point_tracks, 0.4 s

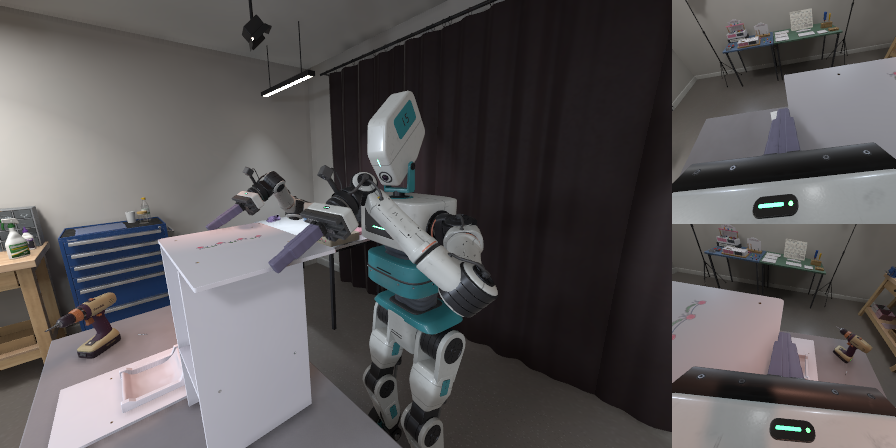R -388 11 871, -66 61 -44, -64 -15 76, 0. L -111 77 535, -67 61 -42, -62 -15 77, 0. Base. Camera 703, -3 -98 -22
0: (241.6, 204.1, 0.924)
1: (211.4, 227.0, 0.864)
2: (209.5, 226.0, 0.879)
10: (320.2, 224.7, 0.586)
11: (274.3, 261.8, 0.543)
12: (279.2, 264.5, 0.527)
base: (0.000, 0.000, 0.000)

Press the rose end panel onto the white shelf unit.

0: (244.5, 201.4, 0.941)
1: (215.3, 223.7, 0.881)
2: (213.3, 222.8, 0.896)
10: (328.0, 221.9, 0.582)
11: (282.3, 259.0, 0.540)
12: (287.0, 261.2, 0.524)
